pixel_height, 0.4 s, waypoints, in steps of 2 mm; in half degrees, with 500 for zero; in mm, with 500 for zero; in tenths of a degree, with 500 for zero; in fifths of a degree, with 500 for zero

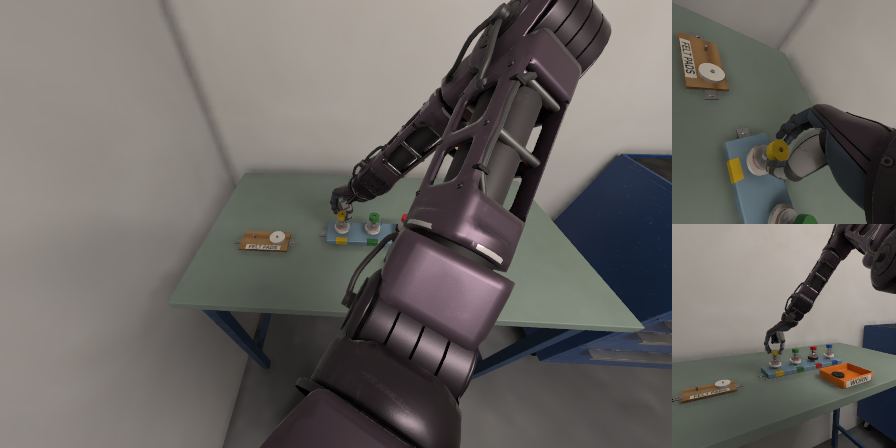R 17 433 455, -1 100 0, -56 -1 83, 31, tips 13 17 105, 20 61 106, 5 61 105, -8 34 55, -18 33 49. Base. Head -61 46. Camera 1370, 0 72 69, 100 0 0

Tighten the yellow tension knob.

R341213468501389499501t500501500i500500500m500500500r500500500l500500500 B500500500
